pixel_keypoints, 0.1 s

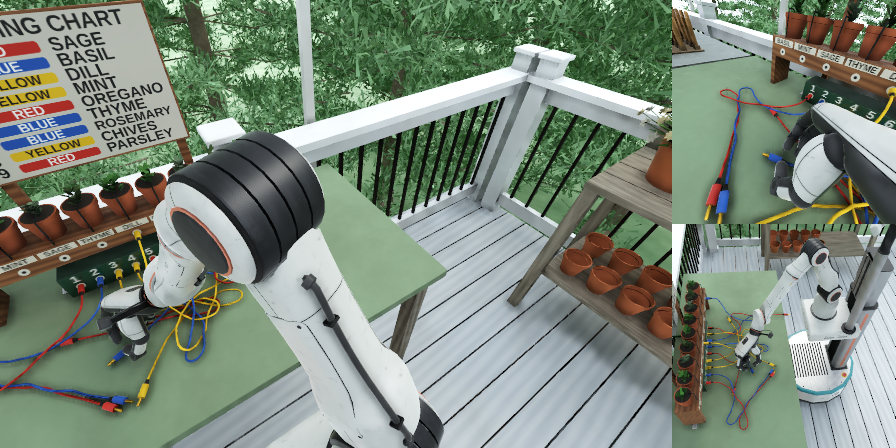R -482 282 716, -25 90 36, -82 -39 41, 10, tips 25 44 155, 25 90 157, 9 62 105, -14 57 94, -30 55 84. Base. Head -33 44. Camera 721, 0 -72 -69

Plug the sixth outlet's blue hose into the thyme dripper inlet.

R287630505290695507285687503t500499500i500500499m500500500r500500500l500500500 B500500500
